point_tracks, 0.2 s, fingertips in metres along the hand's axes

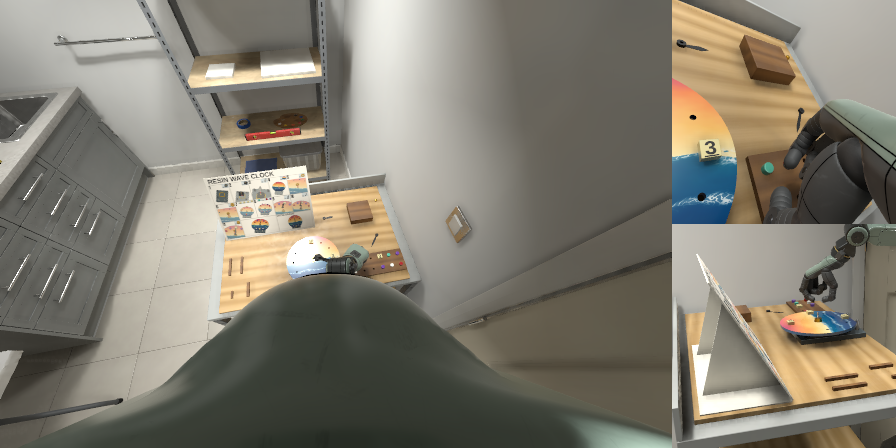R 65 167 953, 0 54 84, 56 -69 45, 12, tips 22 34 129, 23 78 131, 8 53 90, -13 48 80. Base. Camera 968, 0 -53 -85
0: (352.4, 250.3, 0.852)
1: (348.4, 265.9, 0.946)
2: (352.5, 260.0, 0.960)
3 thumb: (0.022, 0.034, 0.129)
4 index: (0.023, 0.078, 0.131)
5 middle: (0.008, 0.053, 0.090)
6 ring: (-0.013, 0.048, 0.080)
base: (0.000, 0.000, 0.000)

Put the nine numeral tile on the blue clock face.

0: (358.8, 248.2, 0.860)
1: (354.8, 263.9, 0.954)
2: (357.9, 257.5, 0.969)
3 thumb: (0.023, 0.034, 0.129)
